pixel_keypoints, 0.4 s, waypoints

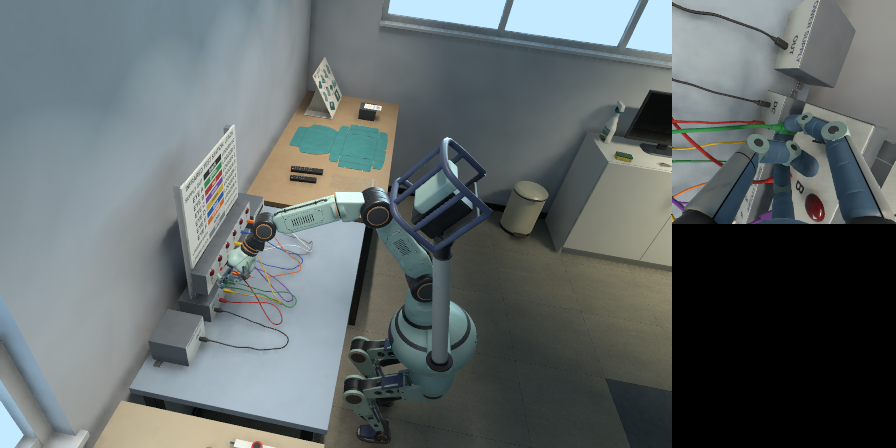R -366 199 1448, -58 76 30, -80 -60 -4, 17, tips 0 26 106, 11 3 144, -12 3 144. Base. Camera 1236, 10 -79 -61

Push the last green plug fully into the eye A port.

R405548503389590502384583502t500500499i489500495m512498494
